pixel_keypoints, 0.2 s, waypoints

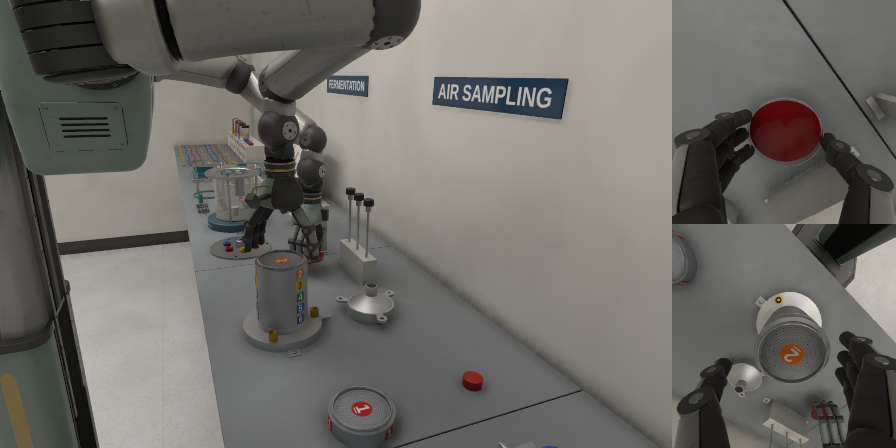R -107 45 881, -1 95 32, -91 -14 40, 123, tips 0 -71 145, 23 70 147, 0 69 146, -23 69 147. L -73 78 1230, -3 95 30, 43 -26 86, 82, tips 0 51 145, 23 -44 146, 0 -49 147, -23 -42 147. Base. Camera 527, 2 -95 -32

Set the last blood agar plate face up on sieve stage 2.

R461411394499517393429500403t500500500i500500500m500500500r500500500 L469457425476517425459531431t500488499i500507499m500508500r500505500 B500500500
